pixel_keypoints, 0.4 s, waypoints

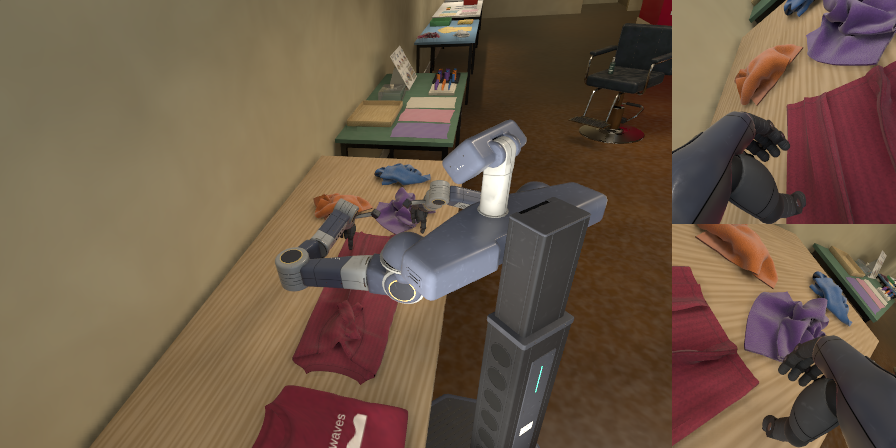R 313 4 1607, 7 81 58, -23 -56 80, 51, tips 15 14 124, 21 80 125, 4 80 125, -13 80 122, -28 82 109. L 50 62 1560, 6 81 58, 7 58 -81, 52, tips 15 -14 124, 21 -80 126, 4 -80 126, -12 -81 121, -28 -83 109. Base. Camera 1801, -9 -84 -54

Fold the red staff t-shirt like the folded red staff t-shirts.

R568471516570520508566502516t500500500i500500500m500500500r500500500l500500500 L513465586512513579518496580t500500500i500500500m500500500r500500500l500500500 B500500500
